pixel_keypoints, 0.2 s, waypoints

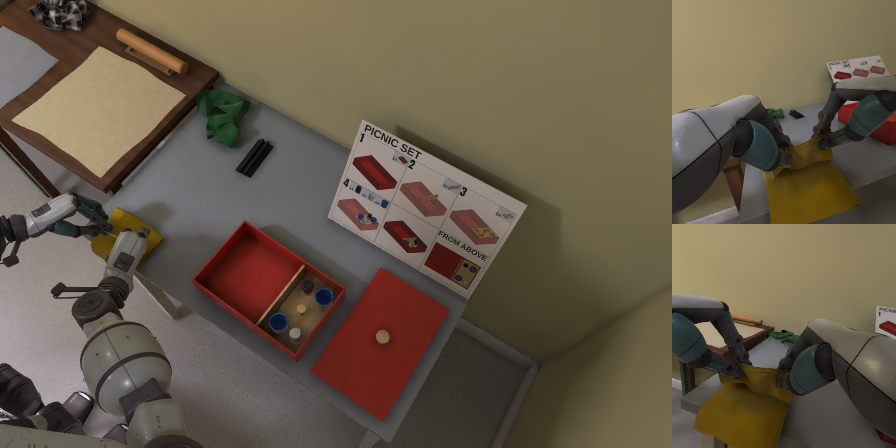R -499 42 1326, -19 -18 97, 49 -87 -6, 0, tips 22 48 154, 30 64 155, 7 60 153. L -579 5 1340, 60 30 74, -50 86 6, 0, tips 21 -47 154, 32 -63 155, 5 -59 154. Base. Camera 1287, 1 -45 -90

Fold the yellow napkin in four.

R290540502296531502302516501t504532486i498477489m500493496 L221478502266507502270496502t504466486i496522491m501508495 B500500500
